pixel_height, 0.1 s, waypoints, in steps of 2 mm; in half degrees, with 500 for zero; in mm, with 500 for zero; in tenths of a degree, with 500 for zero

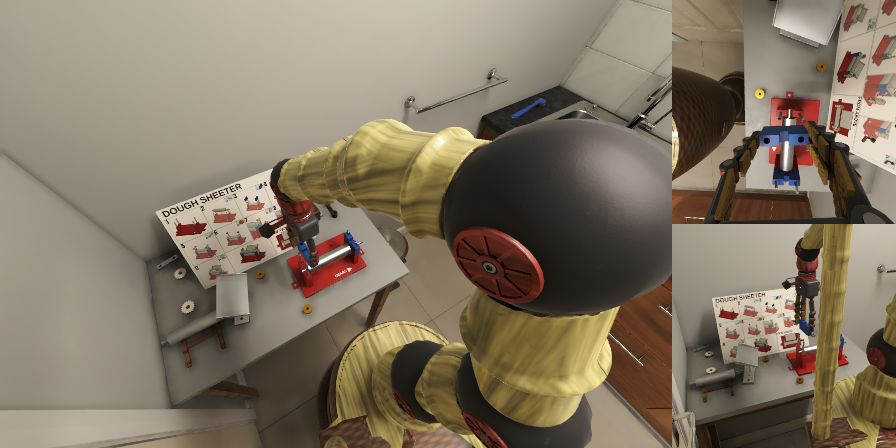R -81 650 359, 0 100 0, -57 0 82, 71. Base. Camera 1732, 0 82 57, 100 0 0

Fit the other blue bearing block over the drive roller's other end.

R300251534500508501490 B500500500
